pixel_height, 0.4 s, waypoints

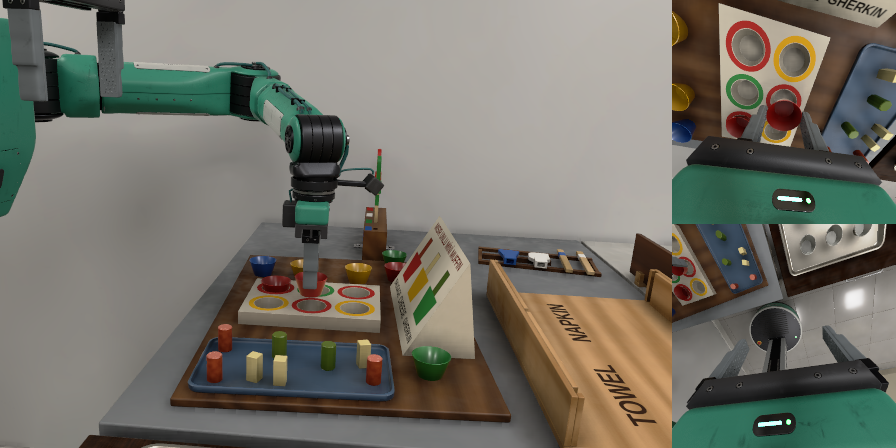R -246 21 565, 0 100 0, -18 0 -98, 110. L -27 301 849, -1 100 0, 0 0 -100, 49. Base. Camera 386, 1 25 97, 100 -4 0

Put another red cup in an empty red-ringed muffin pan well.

R075085366 L310279075500500500498 B500500500
